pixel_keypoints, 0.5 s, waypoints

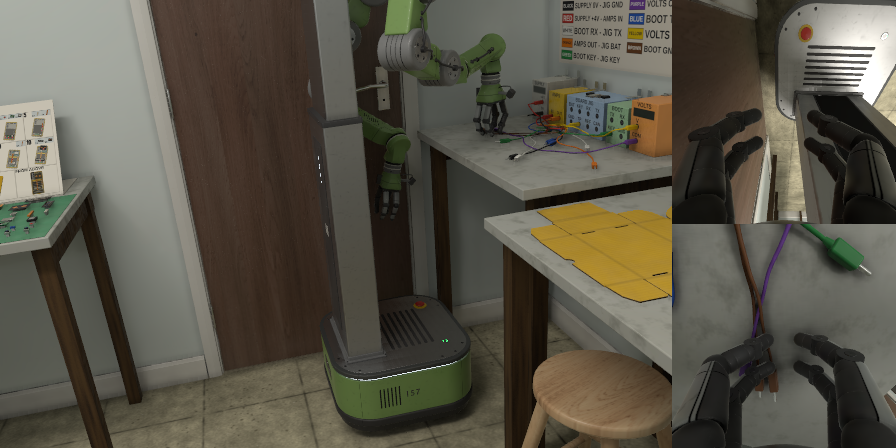R 498 -300 1913, 10 93 35, -79 29 -54, 21, tips 19 -18 146, 18 19 146, -18 19 146, -18 -19 146. L 169 -38 2077, -14 94 30, 19 33 -93, 50, tips 18 33 146, 18 -33 146, -18 -33 146, -18 33 146. Base. Camera 1305, -10 -93 -35

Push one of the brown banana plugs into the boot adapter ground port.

R650304505655357506646362503t499499501i500500500m500500500r500498502 L553433500550488498545477502t500500500i500500501m500500501r500500501 B500500500
